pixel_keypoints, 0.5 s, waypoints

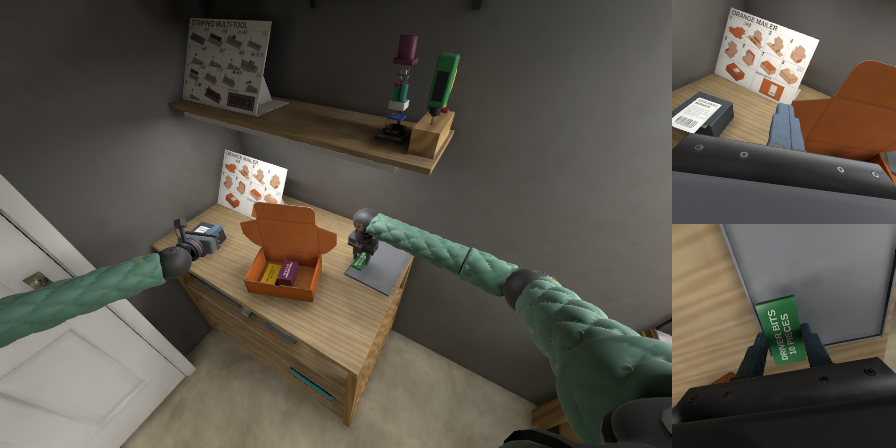R 104 144 1029, 0 75 66, 84 36 -40, 44. L -413 16 870, 16 -43 89, 99 11 -12, 0. Base. Camera 852, 0 -75 -66

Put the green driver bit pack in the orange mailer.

R522524398513555400527560411 L359532498 B500500500
